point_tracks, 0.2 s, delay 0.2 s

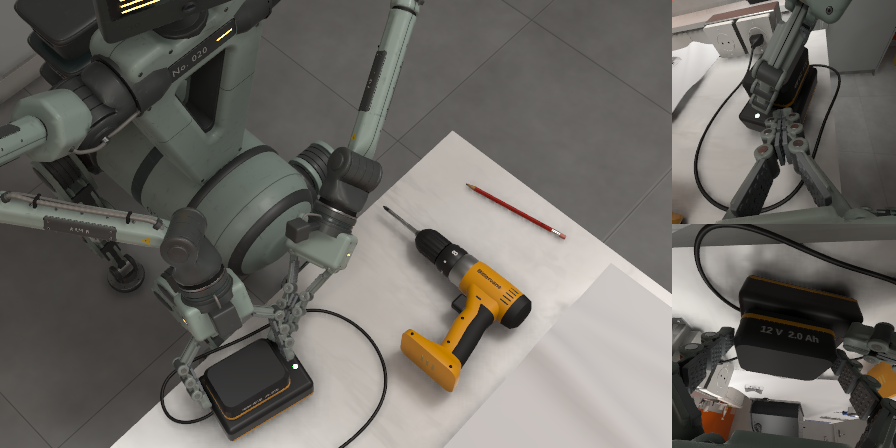R -120 210 1342, 26 79 55, 84 -47 27, 116. L -76 148 1378, -42 91 7, -87 -42 24, 0. Camera 1335, 1 -49 -87
0: (217.0, 312.6, 1.276)
1: (202.0, 404.4, 1.324)
2: (289.3, 353.5, 1.360)
10: (316.0, 251.2, 1.369)
11: (273.8, 326.1, 1.381)
12: (286.2, 332.5, 1.376)

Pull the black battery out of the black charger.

0: (217.3, 313.9, 1.275)
1: (212.7, 399.5, 1.328)
2: (279.7, 360.2, 1.355)
10: (315.2, 255.3, 1.377)
11: (273.5, 329.3, 1.391)
12: (285.8, 335.8, 1.386)
